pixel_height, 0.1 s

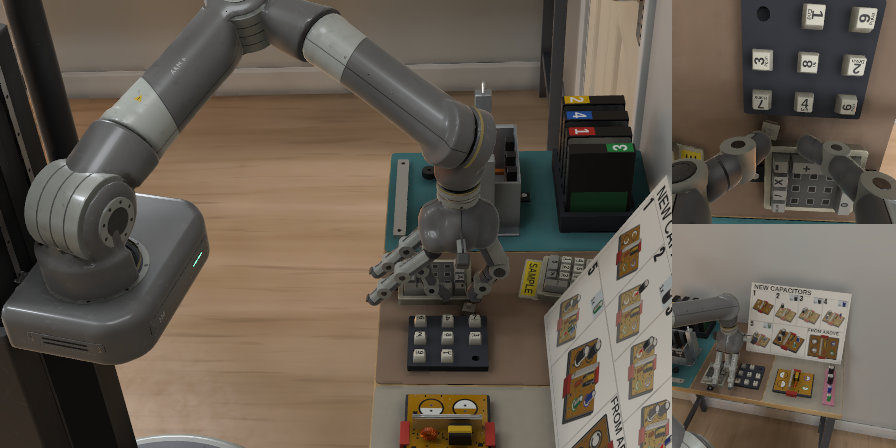R 100 1131 1236, 0 100 2, -100 0 7, 22, tips 0 -23 176, 30 124 157, 0 21 178, -30 123 159. Camera 1180, -5 63 78, 100 7 0

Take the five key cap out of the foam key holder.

R466291044507510500502t500500500i500500501m500501500r500502498
